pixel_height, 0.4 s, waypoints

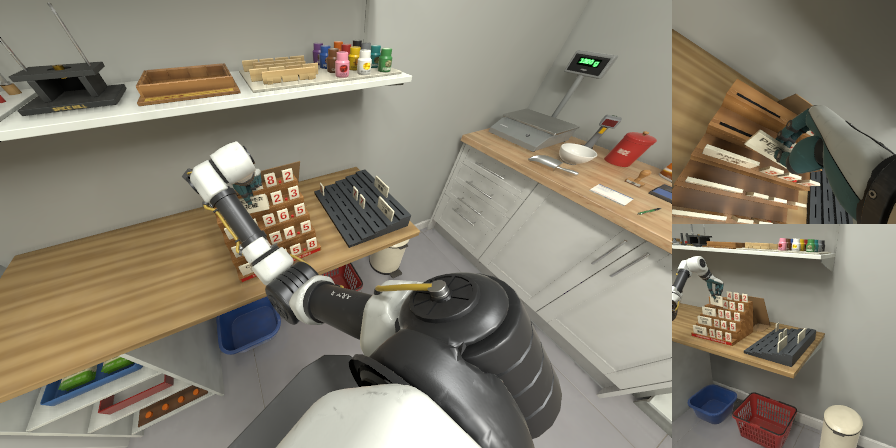R -272 449 541, -1 100 5, -33 -5 94, 2, tips 14 38 124, 23 55 126, 6 55 125, -10 42 56, -22 41 51. Base. Head -45 46. Camera 686, 0 72 70, 100 0 0

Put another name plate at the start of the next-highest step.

R231200227499485501498t502511496i500494497m500494497r500500500l501499500 B500500500 E501500
